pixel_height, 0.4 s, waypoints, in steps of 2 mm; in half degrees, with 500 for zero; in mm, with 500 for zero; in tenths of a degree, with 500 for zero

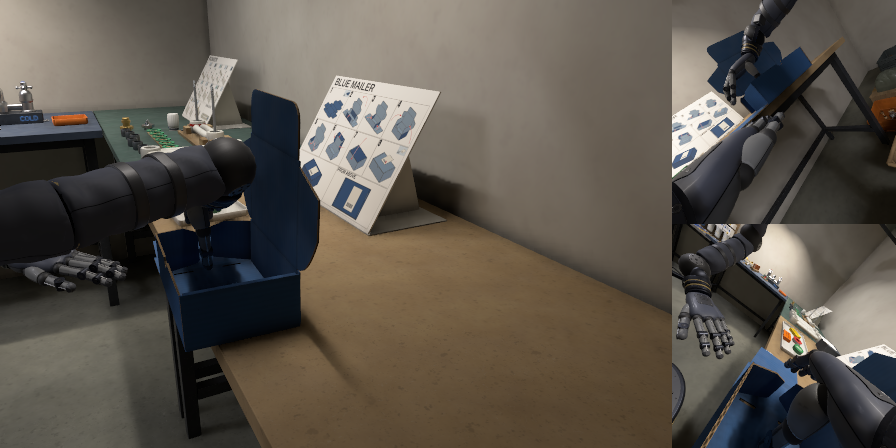R -217 312 783, -13 95 28, -39 -31 87, 96, tips 15 -12 123, 21 106 124, 4 106 125, -13 107 122, -28 102 103. L -443 450 795, 45 89 -7, -88 45 15, 29, tips 56 -104 74, 27 -143 97, 4 -153 102, -18 -145 97, -40 -122 87. Base. Camera 1170, 0 34 94, 100 -1 0

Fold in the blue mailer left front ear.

R200256412500500500500t500500501i500500500m500500500r500500500l499502499 L075309360500500500499t501500500i500500500m500499500r500500500l500499498 B500500500
